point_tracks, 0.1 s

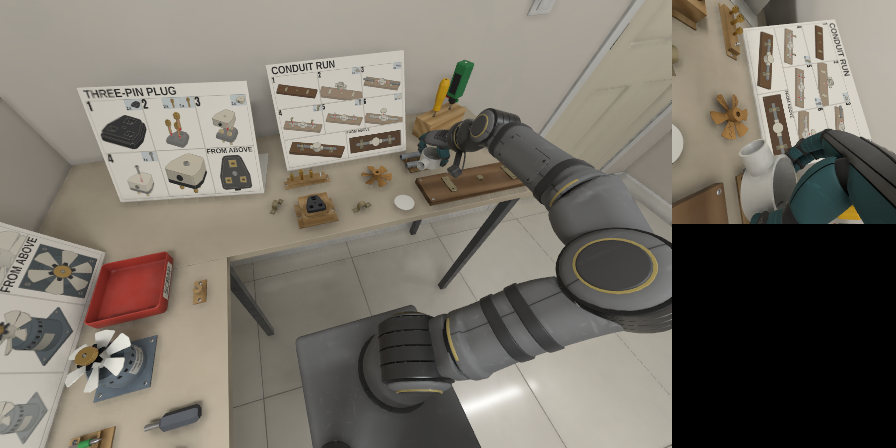R 258 -180 690, 24 29 93, -65 -66 38, 52, tips 13 9 104, 18 73 106, 4 72 105. Base. Head -16 53. Camera 577, 0 -60 -80
0: (437.7, 126.8, 0.579)
1: (442.9, 163.2, 0.676)
2: (421.6, 148.1, 0.703)
3: (0.013, 0.009, 0.104)
4: (0.018, 0.073, 0.106)
5: (0.004, 0.072, 0.105)
base: (0.000, 0.000, 0.000)
head: (-0.272, 0.923)

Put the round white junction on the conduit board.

0: (459.2, 129.3, 0.605)
1: (460.4, 163.9, 0.701)
2: (445.5, 151.0, 0.725)
3: (0.013, 0.023, 0.103)
4: (0.018, 0.068, 0.106)
5: (0.004, 0.064, 0.104)
head: (-0.274, 0.923)
